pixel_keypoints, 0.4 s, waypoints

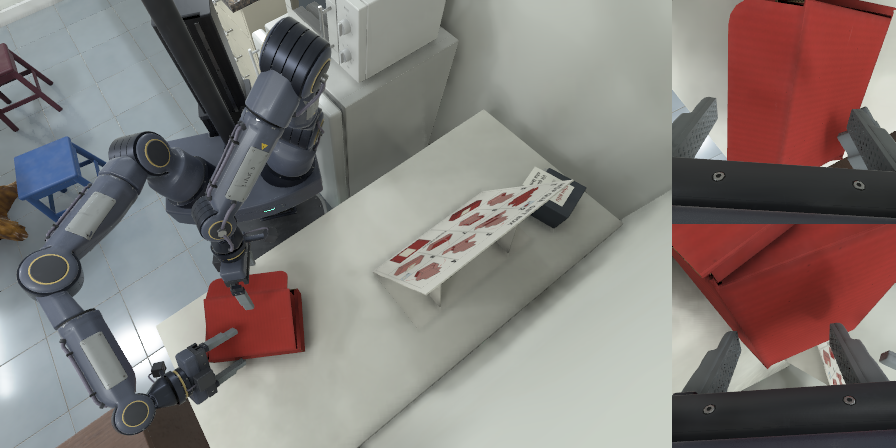R -236 293 792, 66 -30 68, -16 -95 -27, 75. L -204 137 792, 10 67 74, 14 73 -67, 110. Base. Camera 920, -6 -41 -91

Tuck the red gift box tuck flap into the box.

R349731492 L396540500412623500414554500 B500500500
